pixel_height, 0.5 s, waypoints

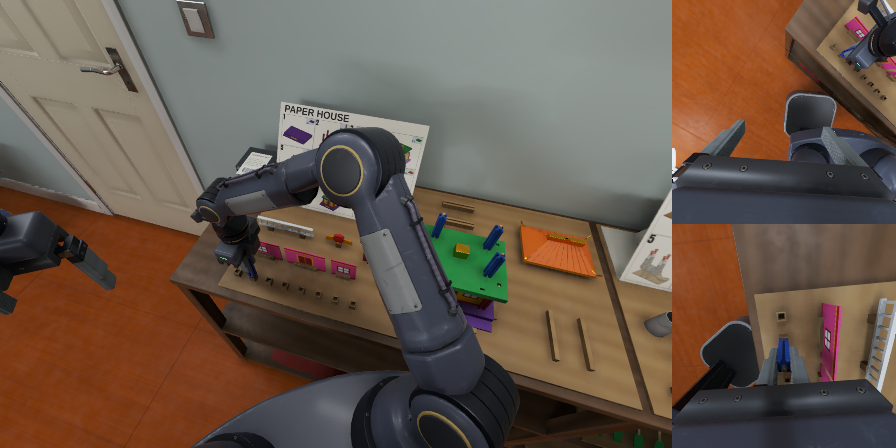R -216 641 394, 0 100 0, 29 0 96, 15. L -367 365 181, 0 100 0, 96 0 29, 110. Base. Camera 726, 0 78 63, 100 0 0

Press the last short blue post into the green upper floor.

R257246159500500500485 L056290361500500500500 B500500500
